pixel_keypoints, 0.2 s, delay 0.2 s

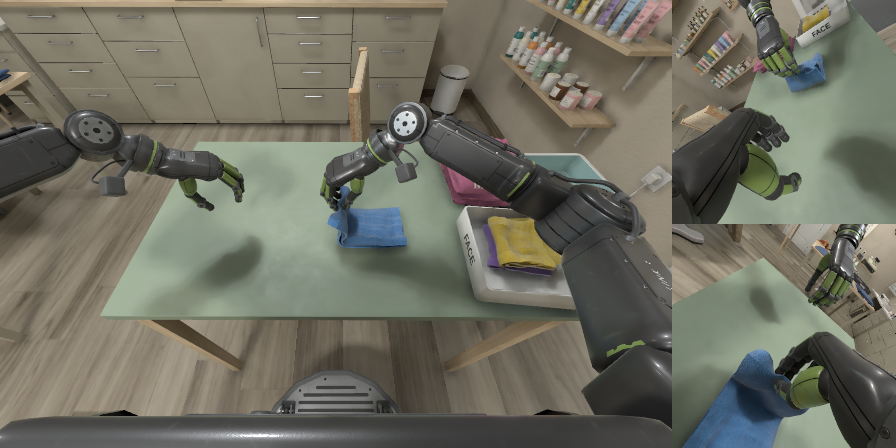R 12 -44 576, -6 62 78, -100 -2 -6, 2, tips 15 41 123, 21 58 125, 4 58 125, -13 53 121, -27 54 109. L -245 -51 554, 13 57 81, -92 37 -11, 46, tips 15 -17 124, 21 -77 125, 4 -78 126, -13 -78 122, -28 -80 109. Base. Head 0 52. Camera 523, 0 -61 -79

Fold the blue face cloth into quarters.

R544407497529471495522469493t502519491i500486495m500492497r500500500l500500500 L354400500370473500403455501t500500500m500500500r500500500l500500500
